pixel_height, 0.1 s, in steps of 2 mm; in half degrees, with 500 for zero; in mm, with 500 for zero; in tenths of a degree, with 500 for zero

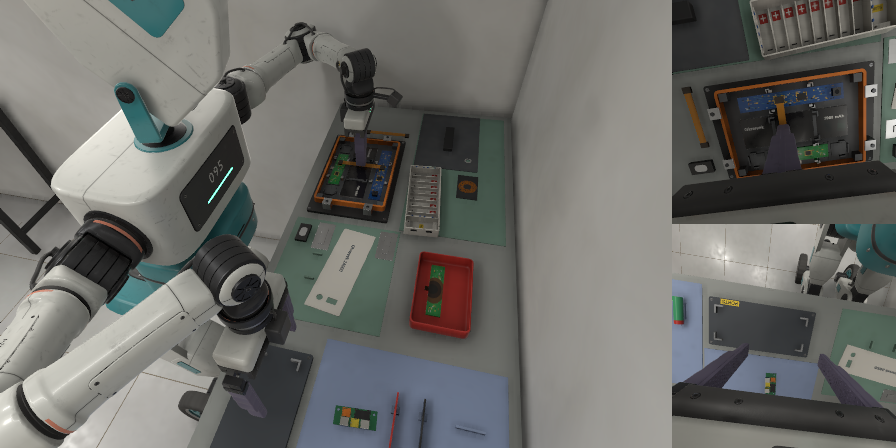R -137 612 255, 1 100 0, 25 -1 97, 128. L 22 683 827, 0 100 -1, -25 0 -97, 0. Base. Camera 1519, -5 75 66, 100 6 0

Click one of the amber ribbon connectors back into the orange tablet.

R273363453 L360162413 B500500500
